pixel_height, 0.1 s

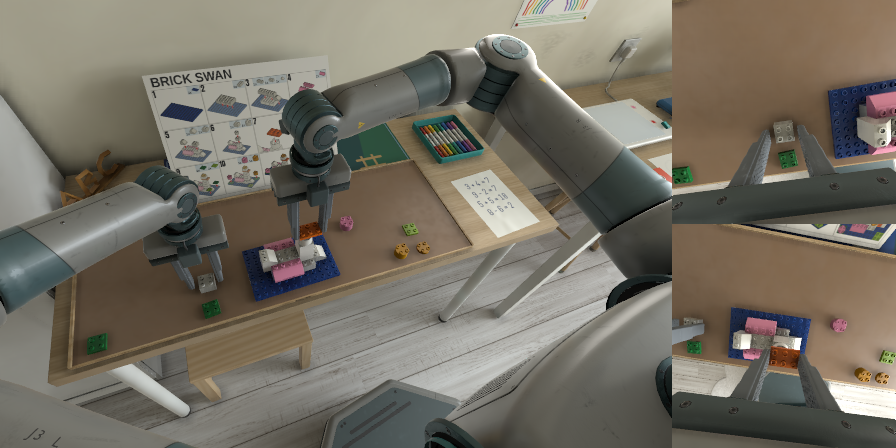R -7 578 419, 0 100 0, 93 0 37, 47. L -216 668 346, 0 100 0, 94 0 35, 45. Camera 713, 7 80 60, 100 -8 0

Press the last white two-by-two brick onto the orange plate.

R308230126500500500489 L205279032
